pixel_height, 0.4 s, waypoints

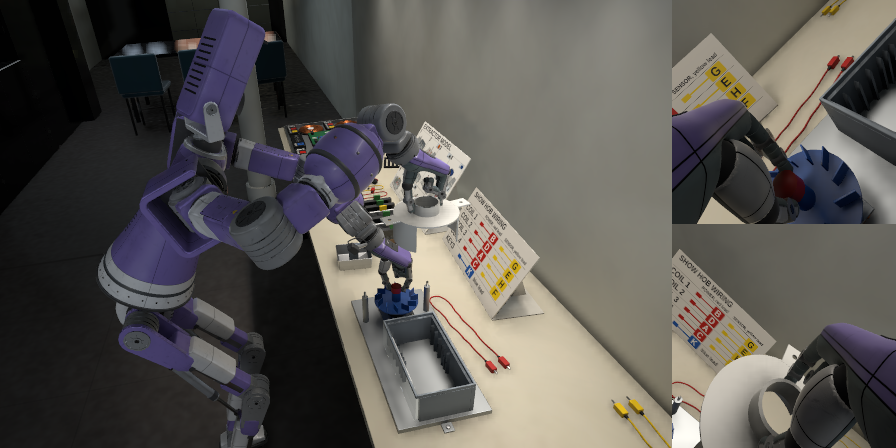R 160 471 896, 1 100 0, 94 -1 35, 33, tips 15 14 124, 15 80 125, 7 45 63, -10 43 56. L 111 772 1012, 0 100 0, -99 0 10, 11, tips 10 -28 124, 18 -65 126, 7 -45 70, -10 -42 62. Base. Camera 883, -3 49 87, 100 6 0

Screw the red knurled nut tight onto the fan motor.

R425202413500500500485t501518497i502482497m500500500r500500500 L395285110499500499489t499480497i504519495m500500499r500500499 B500500500
